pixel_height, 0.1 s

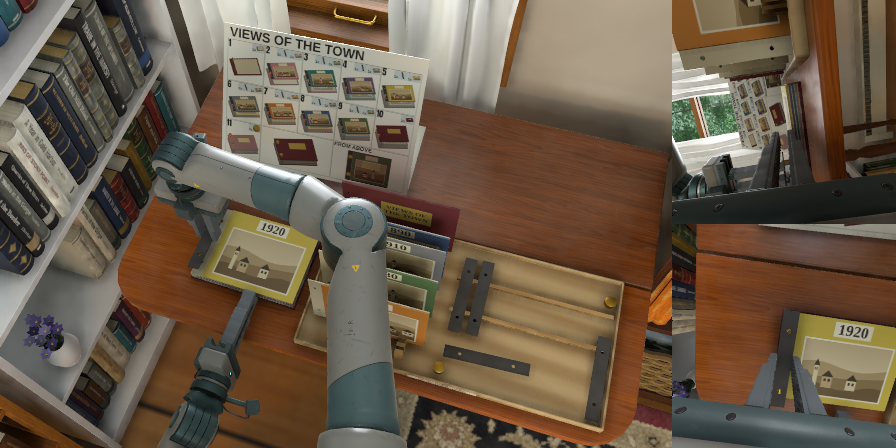R -312 1245 698, 0 100 0, 94 0 -33, 23. L -224 1266 557, 31 6 95, -3 100 -6, 12. Base. Camera 1305, -4 87 49, 100 4 0

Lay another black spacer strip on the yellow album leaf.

R208231058500500500477 L248298039 B500500500
